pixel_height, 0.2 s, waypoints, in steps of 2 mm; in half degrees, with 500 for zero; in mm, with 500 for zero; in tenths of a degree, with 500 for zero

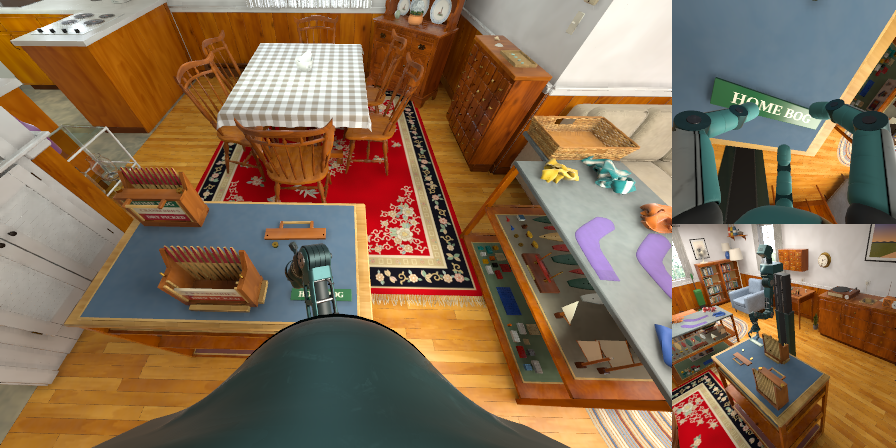R -66 738 302, 23 96 12, 97 -22 -12, 66, tips 0 -41 148, 36 21 148, -36 21 149. Base. Camera 1693, 0 81 59, 100 0 0

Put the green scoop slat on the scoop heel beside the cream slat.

R318283473491526514499t500500500i500500500m500500500 B500500500
